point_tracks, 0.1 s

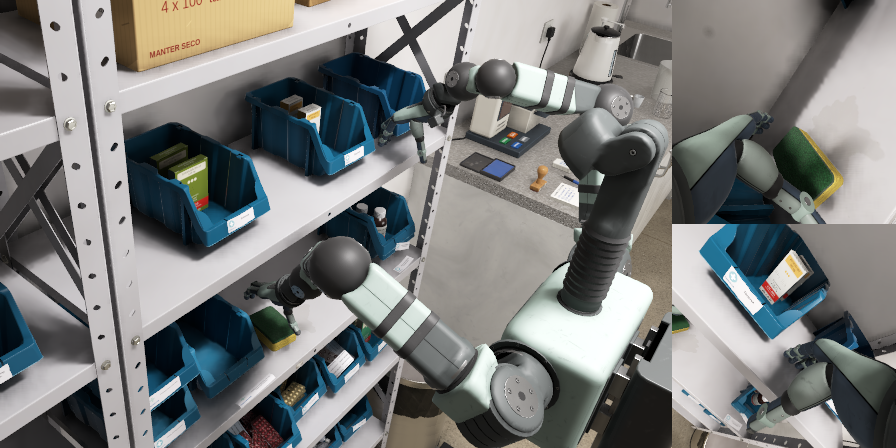R 135 -150 1348, -9 82 57, -79 -41 46, 81, tips 13 -10 103, 18 89 104, 3 90 105, -11 90 102. L -127 194 1400, -11 80 58, 67 50 -55, 81, tips 13 31 89, 18 -110 89, 3 -110 91, -11 -111 88. Camera 1012, 9 -82 -57
0: (410.7, 94.1, 1.280)
1: (422.6, 158.0, 1.325)
2: (381.1, 140.4, 1.371)
3: (0.013, -0.010, 0.103)
4: (0.018, 0.089, 0.104)
5: (0.003, 0.090, 0.105)
6: (-0.011, 0.090, 0.102)
10: (278.3, 271.9, 1.330)
11: (289.6, 329.2, 1.372)
12: (260.2, 301.8, 1.428)
13: (0.013, 0.031, 0.089)
14: (0.018, -0.110, 0.089)
15: (0.003, -0.110, 0.091)
16: (-0.011, -0.111, 0.088)

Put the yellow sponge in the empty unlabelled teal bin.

0: (410.8, 94.1, 1.281)
1: (422.7, 158.0, 1.325)
2: (381.2, 140.4, 1.372)
10: (278.4, 271.9, 1.330)
11: (289.7, 329.2, 1.372)
12: (260.2, 301.8, 1.428)
13: (0.013, 0.032, 0.089)
14: (0.018, -0.111, 0.089)
15: (0.004, -0.110, 0.091)
16: (-0.011, -0.111, 0.087)
